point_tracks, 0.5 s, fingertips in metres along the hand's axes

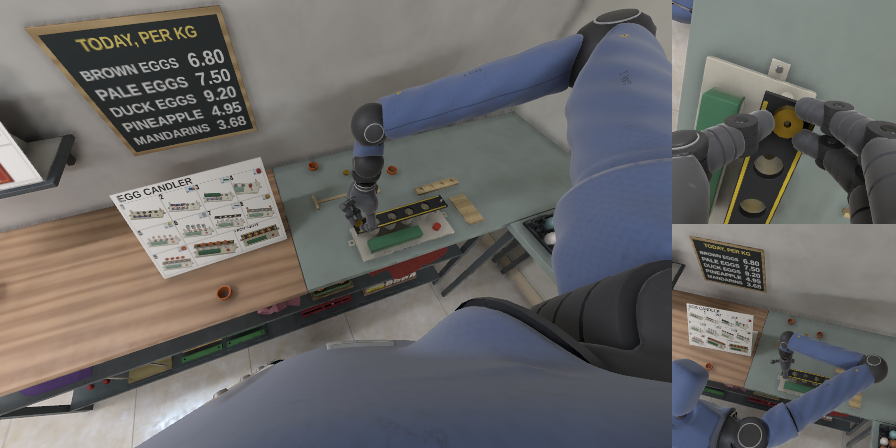R 80 -5 835, 0 56 83, -57 -68 46, 16, tips 0 -20 176, 15 19 177, -15 18 177. Base. Head -14 56. Camera 790, 0 -55 -83
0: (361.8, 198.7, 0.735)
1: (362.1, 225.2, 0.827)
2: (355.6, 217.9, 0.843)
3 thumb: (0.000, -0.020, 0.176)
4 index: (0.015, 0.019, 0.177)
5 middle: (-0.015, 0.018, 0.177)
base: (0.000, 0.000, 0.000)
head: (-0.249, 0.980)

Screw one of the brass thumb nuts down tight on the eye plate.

0: (361.4, 198.8, 0.735)
1: (359.5, 223.9, 0.829)
2: (357.3, 219.2, 0.840)
3 thumb: (0.000, -0.011, 0.174)
4 index: (0.015, 0.014, 0.176)
5 middle: (-0.015, 0.014, 0.176)
